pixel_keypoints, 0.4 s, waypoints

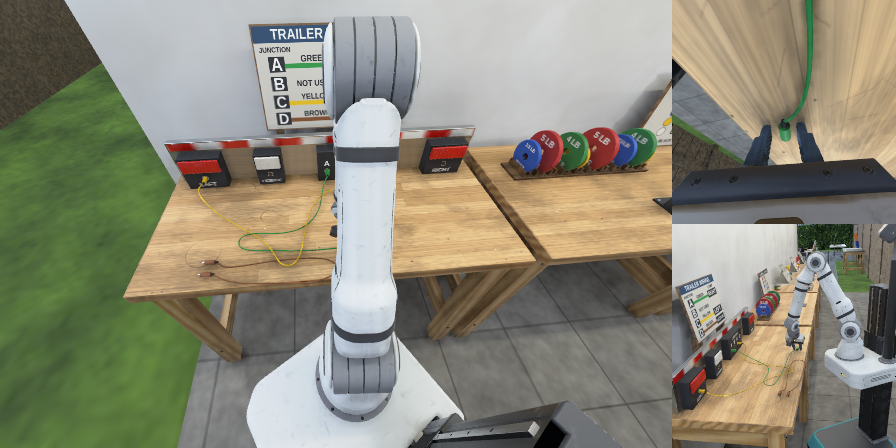R 140 91 771, 49 60 63, 9 -75 65, 32. Base. Head -37 49. Camera 656, 0 -66 -75

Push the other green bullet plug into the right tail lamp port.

R529509501545547515545539488 B500500500
